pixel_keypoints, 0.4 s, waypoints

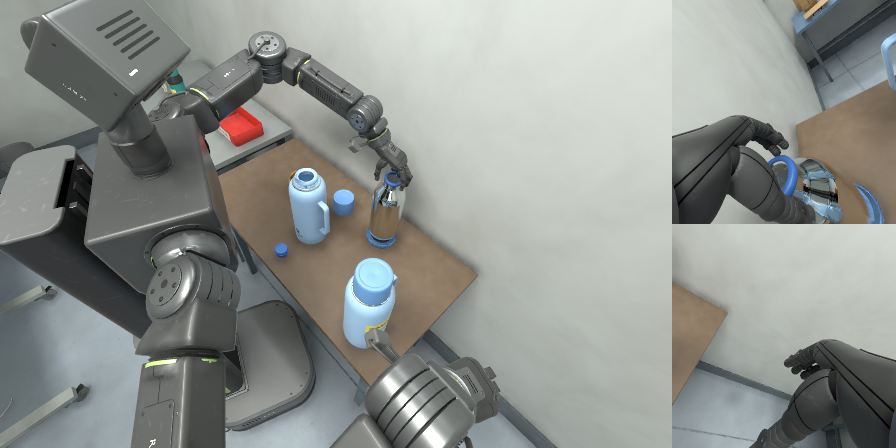R 153 230 421, 0 62 78, 93 -29 24, 81, tips 13 -10 103, 18 89 104, 3 90 105, -11 90 102, -24 88 86. L 153 -120 847, 0 62 78, -88 -37 29, 63, tips 13 -1 105, 20 -77 106, 6 -77 105, -8 -34 55, -18 -33 50. Base. Camera 872, 0 -62 -78

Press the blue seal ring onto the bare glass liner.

R638711501576766500636721500 L558381502539427500563441503t500500500i500500500m500500500r500500499l500500500 B500500500
